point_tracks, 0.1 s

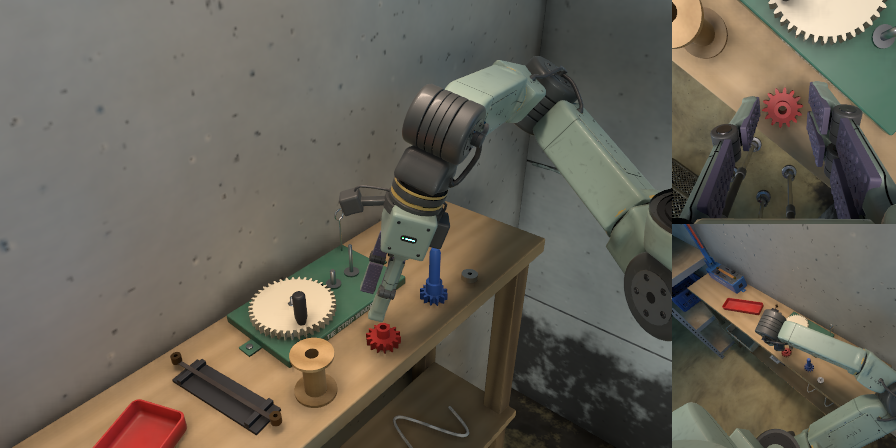R 56 92 743, -24 81 54, 8 -53 84, 40. Camera 552, -6 -85 -53
0: (406.8, 218.9, 0.679)
1: (378.0, 309.5, 0.718)
2: (378.9, 279.8, 0.768)

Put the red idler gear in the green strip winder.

0: (413.5, 228.8, 0.685)
1: (387.0, 318.7, 0.724)
2: (387.4, 288.8, 0.775)
